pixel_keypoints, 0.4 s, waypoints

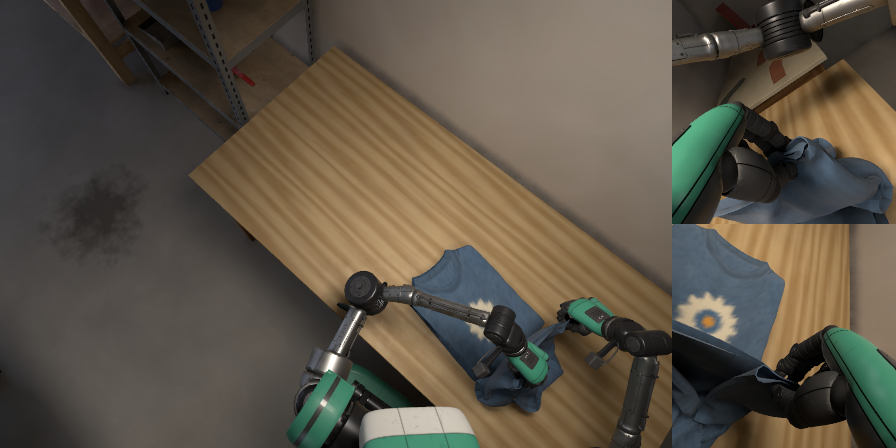R 593 256 1016, 14 47 87, -43 -76 48, 0, tips 17 45 121, 22 61 126, 5 59 125, -13 56 122, -28 56 109. L 448 371 979, 14 47 87, -76 -51 40, 1, tips 17 -44 122, 22 -60 126, 5 -59 125, -13 -54 122, -28 -54 109. Base. Camera 2077, 0 -31 -95

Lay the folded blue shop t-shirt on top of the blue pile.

R739620518724644517720638514t504534478i497474488m500488494r500498499 L685701519670712514675717517t504463476i497527487m500514493r500502499l500500500
